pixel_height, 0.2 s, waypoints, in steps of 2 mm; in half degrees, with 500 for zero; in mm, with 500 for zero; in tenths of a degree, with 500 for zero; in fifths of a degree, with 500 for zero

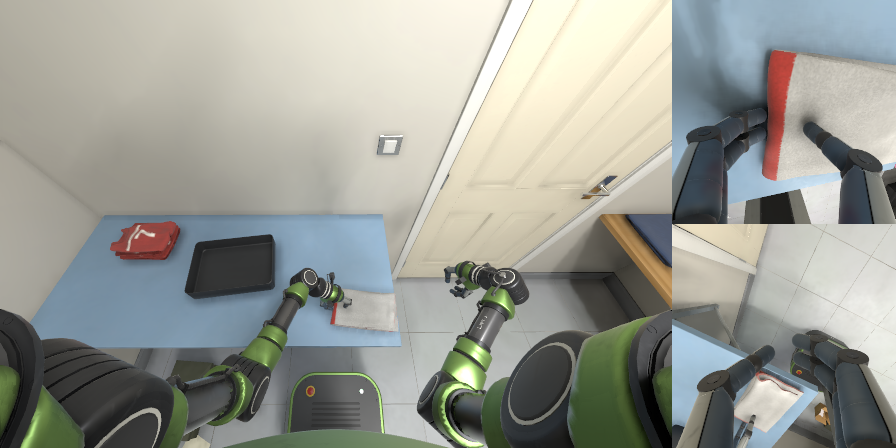R 413 838 339, -5 99 13, 50 14 -86, 19, tips 0 -19 145, 12 17 146, -12 17 147. L 5 978 310, 19 98 -3, 98 -19 -10, 40, tips 0 30 146, 12 -27 146, -12 -27 147. Base. Head 0 54. Camera 1820, 0 81 59, 100 0 0

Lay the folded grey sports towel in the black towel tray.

R451284491500500500499t500500500i500500500m500500500 L336305420500500500490t500494499i500505500m500505500 B500500500
